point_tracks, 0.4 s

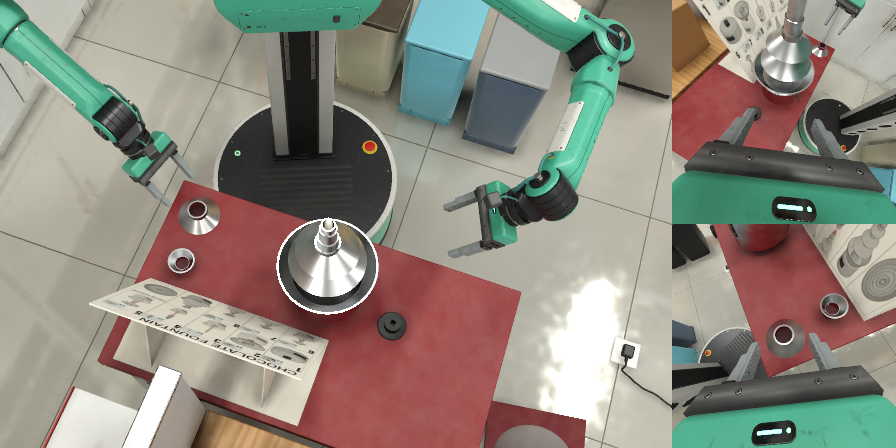R -347 -80 1741, 50 63 59, -56 76 -34, 72. L 223 11 1509, -73 30 62, -3 -92 40, 85. Camera 1683, 2 -40 -92
0: (141.5, 148.5, 1.670)
1: (189.7, 170.9, 1.757)
2: (163.3, 202.0, 1.726)
10: (507.0, 209.4, 1.435)
11: (449.9, 203.7, 1.530)
12: (455.1, 254.5, 1.488)

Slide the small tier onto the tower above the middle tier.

0: (144.8, 151.8, 1.694)
1: (192.0, 173.7, 1.781)
2: (166.0, 204.4, 1.751)
